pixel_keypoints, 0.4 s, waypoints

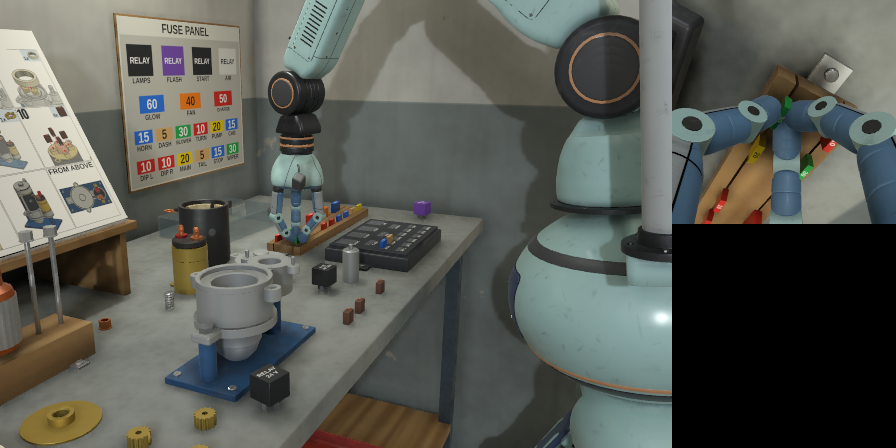R -70 20 1083, -1 97 26, -91 -12 40, 2, tips 0 -10 146, 6 6 144, -6 6 144. Base. Camera 329, 0 -97 -26

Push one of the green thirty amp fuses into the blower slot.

R460417500476518492445512507t500534474i466478462m534477461
